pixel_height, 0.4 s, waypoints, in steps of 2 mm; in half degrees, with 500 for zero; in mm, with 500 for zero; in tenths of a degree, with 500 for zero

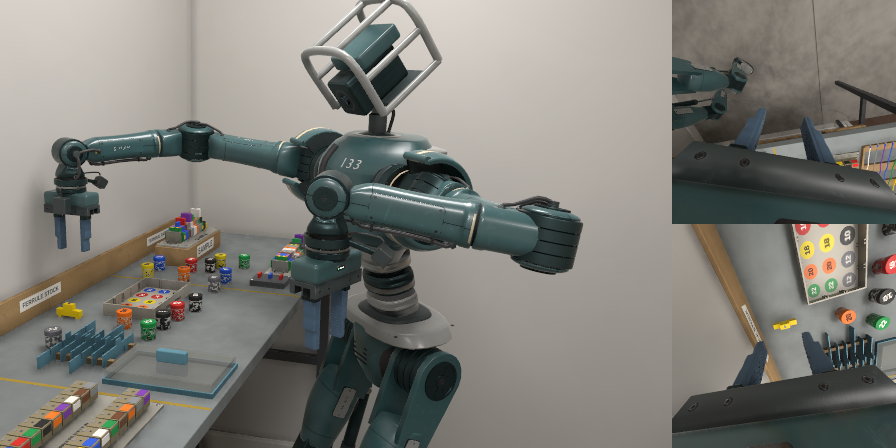R -574 412 1453, 1 100 -2, 96 -1 -26, 50. L 1 378 914, 1 100 0, -60 1 -80, 50. Base. Camera 1457, 1 23 97, 100 -4 0

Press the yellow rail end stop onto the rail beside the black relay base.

R073243523500500500500 L324332540500500500500 B505506518
